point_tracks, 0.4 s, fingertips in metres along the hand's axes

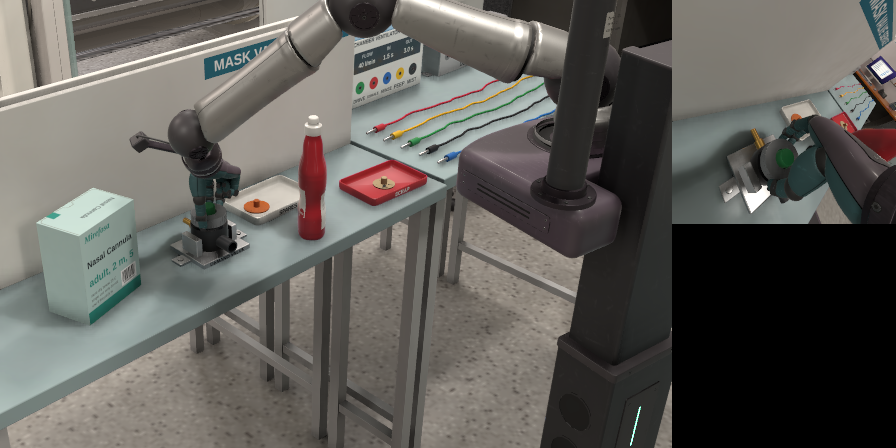R -230 -20 1662, -4 87 50, 18 -48 86, 57, tips 14 9 124, 24 81 125, 6 81 125, -10 41 57, -21 40 52. Base. Camera 1784, 3 -87 -50
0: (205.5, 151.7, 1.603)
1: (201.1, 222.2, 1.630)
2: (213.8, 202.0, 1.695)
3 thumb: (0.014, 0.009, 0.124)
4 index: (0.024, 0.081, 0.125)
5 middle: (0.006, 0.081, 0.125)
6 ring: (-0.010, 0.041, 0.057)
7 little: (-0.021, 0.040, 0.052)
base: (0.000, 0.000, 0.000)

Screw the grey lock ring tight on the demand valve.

0: (204.3, 151.7, 1.601)
1: (194.6, 218.2, 1.640)
2: (219.7, 205.8, 1.682)
3 thumb: (0.019, 0.034, 0.121)
4 index: (0.022, 0.072, 0.124)
5 middle: (0.006, 0.072, 0.123)
6 ring: (-0.011, 0.042, 0.056)
7 little: (-0.021, 0.041, 0.052)
